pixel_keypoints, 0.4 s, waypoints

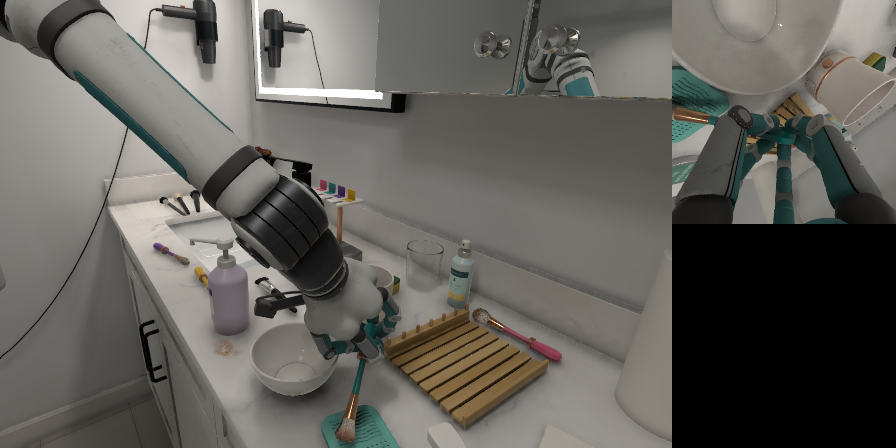R 46 152 519, 39 61 69, 74 -65 16, 22, tips 0 -22 145, 14 -5 146, 12 16 144, -9 12 146, -20 -4 144. Base. Camera 415, 2 -94 -34

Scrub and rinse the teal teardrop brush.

R521621430545692445560671441t499509496i486509491m495495497r511492493l513492495 B500500500
